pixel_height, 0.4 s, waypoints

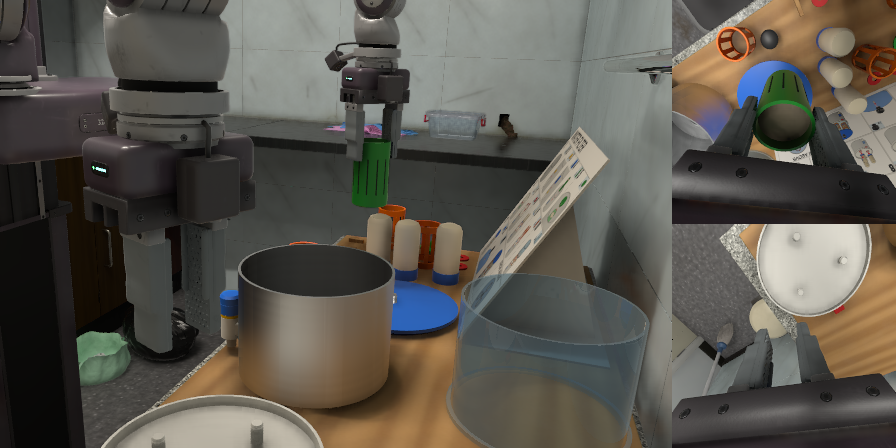R -99 171 362, 0 100 0, 65 0 76, 28. L 61 131 897, 1 100 1, 83 -1 55, 56. Base. Camera 375, 1 27 96, 100 -4 0

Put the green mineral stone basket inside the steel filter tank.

R178319203 L345155257499502500496 B500500500
